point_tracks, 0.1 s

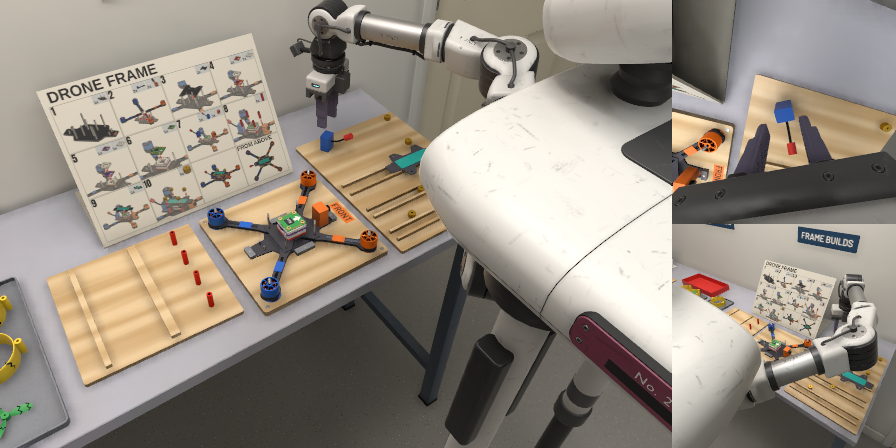R -20 -236 1248, -3 71 70, 44 -62 65, 38. Base. Camera 800, 2 -71 -70
0: (327.1, 66.3, 1.164)
1: (320.1, 122.4, 1.229)
2: (331.9, 109.3, 1.267)
base: (0.000, 0.000, 0.000)

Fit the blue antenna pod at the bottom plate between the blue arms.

0: (327.0, 67.3, 1.165)
1: (320.1, 123.2, 1.230)
2: (331.9, 110.0, 1.268)
